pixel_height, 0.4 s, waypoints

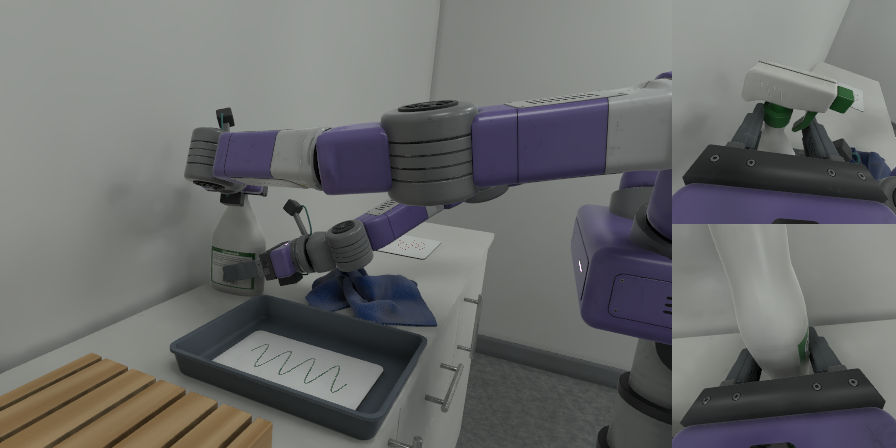R -160 292 830, -89 34 29, 31 0 95, 60. L -154 137 832, 2 31 95, 100 1 -2, 53. Camera 338, 2 23 97, 100 -7 0

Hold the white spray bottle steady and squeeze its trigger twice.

R239267046500500500491 L246186201500501500522
